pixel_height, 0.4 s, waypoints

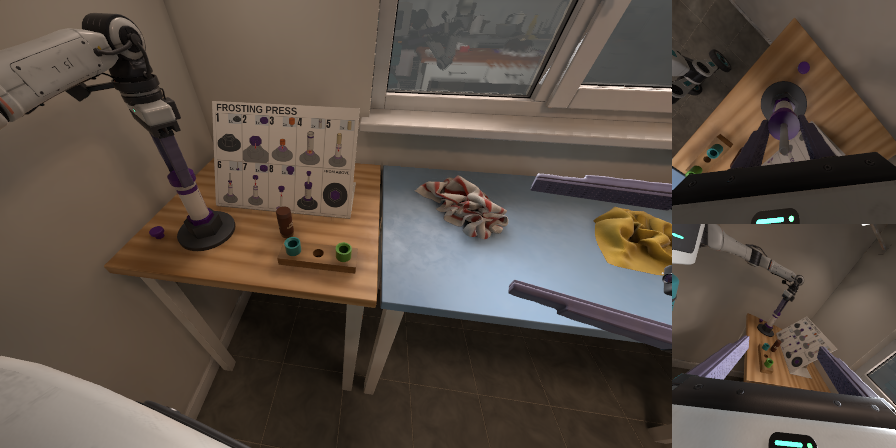R 229 205 204, -85 15 51, 41 -43 80, 128. L -360 317 504, -1 100 0, -71 -1 70, 54. Base. Camera 498, 0 68 73, 100 0 0

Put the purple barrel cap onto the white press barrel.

L181176177500500500493 B500500500
